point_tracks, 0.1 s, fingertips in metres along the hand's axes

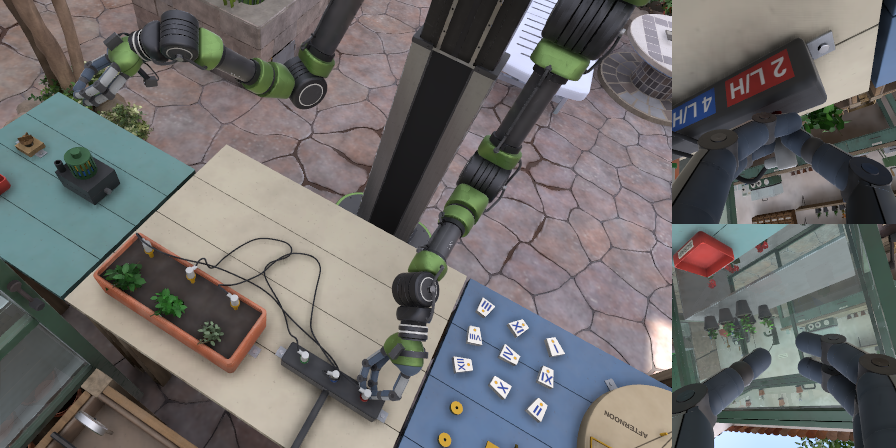R -518 -271 888, -76 64 -1, 56 66 -51, 20, tips 0 -19 145, 12 18 146, -12 18 146. L 74 352 909, -58 78 22, 53 57 -62, 0, tips 0 6 142, 12 4 142, -12 -12 146. Base. Camera 1006, 14 -54 -83
0: (127.1, 53.1, 0.889)
1: (79.4, 85.8, 0.898)
2: (84.5, 95.5, 0.878)
3 thumb: (0.000, -0.019, 0.145)
4 index: (0.012, 0.018, 0.146)
5 middle: (-0.012, 0.018, 0.146)
10: (405.5, 349.7, 0.883)
11: (373.1, 394.7, 0.903)
12: (367.5, 387.0, 0.916)
13 thumb: (0.000, 0.006, 0.142)
14 index: (0.012, 0.004, 0.142)
15 middle: (-0.012, -0.012, 0.146)
base: (0.000, 0.000, 0.000)

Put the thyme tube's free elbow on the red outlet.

0: (126.5, 53.8, 0.888)
1: (78.9, 86.6, 0.897)
2: (84.0, 96.3, 0.877)
3 thumb: (0.000, -0.020, 0.145)
5 middle: (-0.012, 0.018, 0.147)
10: (404.9, 350.2, 0.883)
11: (372.8, 395.0, 0.905)
12: (367.3, 387.3, 0.917)
13 thumb: (0.000, 0.008, 0.142)
14 index: (0.012, 0.001, 0.142)
15 middle: (-0.012, -0.014, 0.146)
